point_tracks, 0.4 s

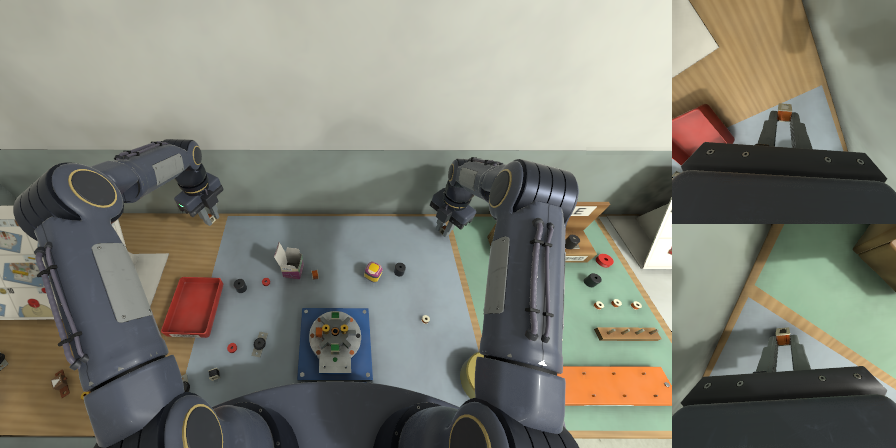R 316 16 950, 1 62 79, 62 62 -49, 18. L -347 -18 896, 0 61 79, 51 -68 53, 18. Base. Head 0 52. Camera 1591, 0 -61 -79
0: (453.8, 201.3, 0.856)
1: (437.3, 224.5, 0.959)
2: (447.3, 232.6, 0.941)
10: (195.5, 186.4, 0.801)
11: (214.9, 212.1, 0.906)
12: (205.2, 221.3, 0.886)
base: (0.000, 0.000, 0.000)
head: (0.001, 0.908)

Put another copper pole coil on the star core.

0: (453.8, 190.7, 0.789)
1: (437.0, 217.8, 0.890)
2: (445.7, 224.3, 0.877)
10: (194.2, 200.8, 0.761)
11: (214.8, 227.7, 0.862)
12: (205.0, 234.1, 0.849)
